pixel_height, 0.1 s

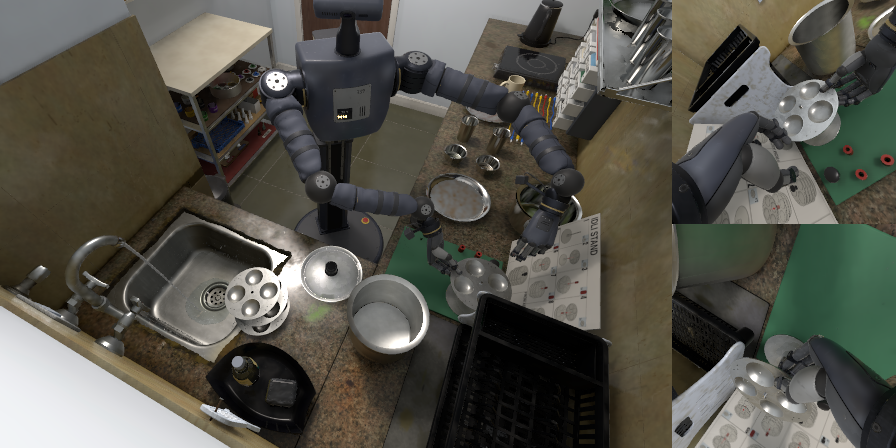R 378 905 476, 73 9 -68, -20 97 -9, 0, tips 16 42 123, 21 54 126, 2 51 125, -12 49 120, -27 57 108. L 547 835 518, 0 100 0, 50 0 86, 34, tips 15 -22 124, 24 -71 125, 6 -71 125, -10 -40 66, -21 -39 59. Base. Camera 1028, 1 81 59, 100 -1 0

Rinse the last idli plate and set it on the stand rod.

R455273114500500500500t501539475i498475487m502488494r501498499l500501500 L518248194500500500499t500500500i500500500m500500500r500500500l500500500 B500500500
